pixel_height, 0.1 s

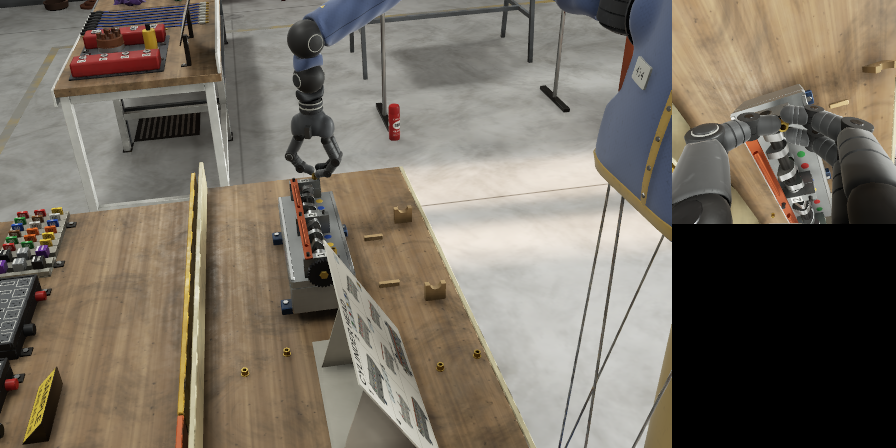R -101 905 1722, 0 100 0, 97 0 -23, 2, tips 0 -15 159, 15 5 157, -15 12 161. Base. Camera 1081, -3 52 85, 100 5 0

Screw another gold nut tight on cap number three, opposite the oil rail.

R316173174500546500499t500505496i500500500m500491495 B500500500
